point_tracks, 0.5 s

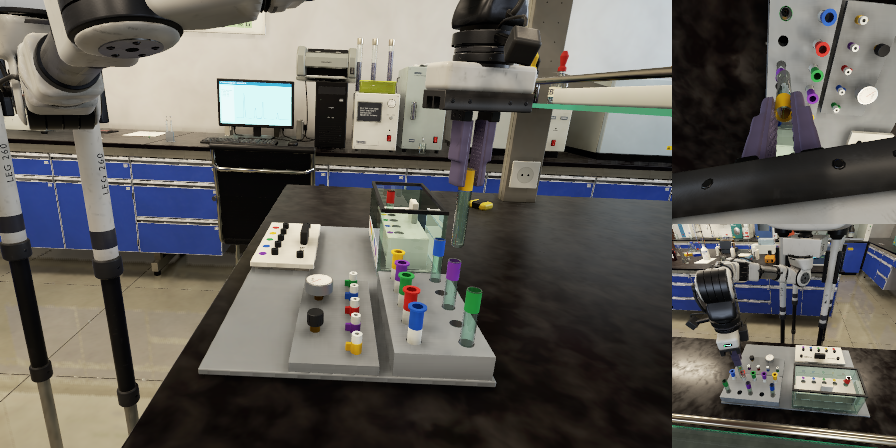R 153 -57 485, -4 95 30, -95 5 -29, 14. Base. Camera 302, 4 -95 -30
0: (481.2, 64.6, 0.449)
1: (478.6, 173.8, 0.490)
2: (453.3, 174.3, 0.480)
base: (0.000, 0.000, 0.000)

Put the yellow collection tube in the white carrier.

0: (443.5, 56.4, 0.557)
1: (442.9, 146.4, 0.598)
2: (423.3, 146.3, 0.588)
